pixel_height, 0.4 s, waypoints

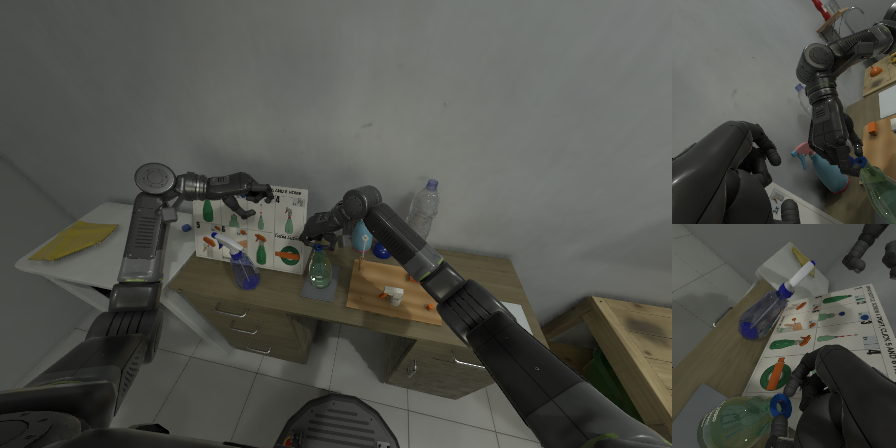R -51 511 422, -3 100 7, -97 -5 22, 11, tips 17 28 107, 18 64 108, 6 45 64, -10 42 58, -22 41 52. L -191 383 449, 50 85 18, -81 53 -24, 23, tips 16 -20 106, 17 -74 107, 6 -44 74, -10 -40 66, -21 -39 59. Base. Head 7 44. Camera 689, 0 70 71, 100 0 0

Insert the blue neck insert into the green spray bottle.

R317247177500500500498t501500500i500499500m500500500r500500500l501499501 L262208305t500500500i500501500m500500500r500500500l500499499 B500500500
